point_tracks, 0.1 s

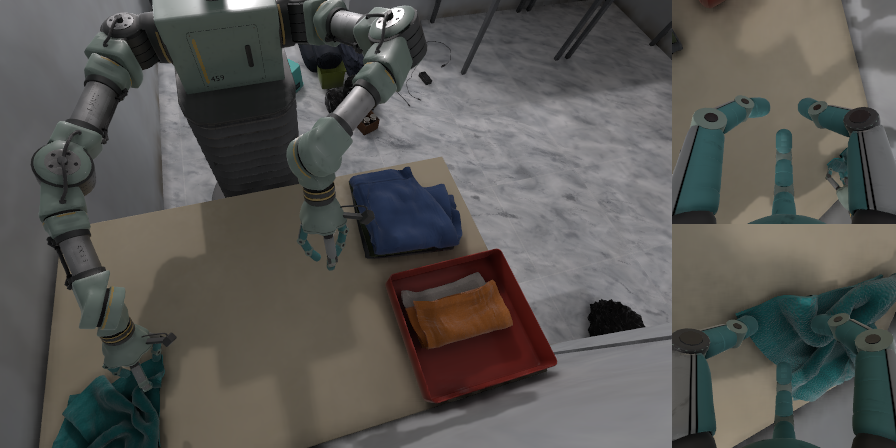R -452 344 772, -4 79 62, -39 56 -73, 60, tips 0 -37 146, 33 19 147, -33 19 147. L -18 70 709, 8 80 60, 26 56 -79, 32, tips 0 24 146, 21 -12 146, -21 -12 146. Base. Camera 897, 5 -44 -90
0: (123.7, 340.8, 0.698)
1: (155.4, 355.4, 0.802)
2: (127.6, 385.4, 0.743)
3: (0.000, -0.037, 0.146)
4: (0.033, 0.019, 0.147)
5: (-0.033, 0.019, 0.147)
10: (320.8, 209.9, 0.637)
11: (329.7, 263.7, 0.688)
12: (323.9, 248.2, 0.729)
13: (0.000, 0.024, 0.146)
14: (0.021, -0.012, 0.146)
15: (-0.021, -0.012, 0.146)
base: (0.000, 0.000, 0.000)

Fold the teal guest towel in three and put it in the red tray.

0: (125.8, 337.5, 0.703)
1: (157.9, 350.8, 0.809)
2: (129.8, 381.5, 0.750)
3: (0.000, -0.041, 0.147)
10: (320.8, 209.9, 0.637)
11: (329.7, 263.8, 0.688)
12: (323.9, 248.3, 0.729)
